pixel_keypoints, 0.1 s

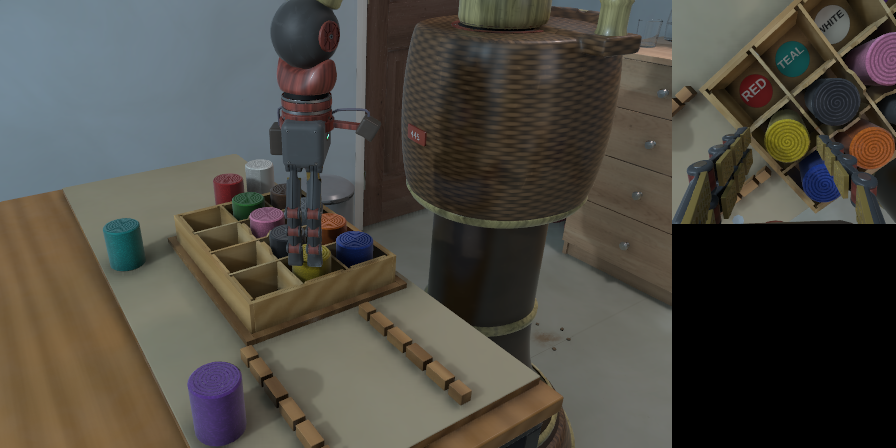R -37 20 806, 0 89 45, 10 -45 89, 74. Base. Camera 1257, 0 -89 -45

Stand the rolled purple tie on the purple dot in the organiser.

R459389444456542444468493450 B500500500
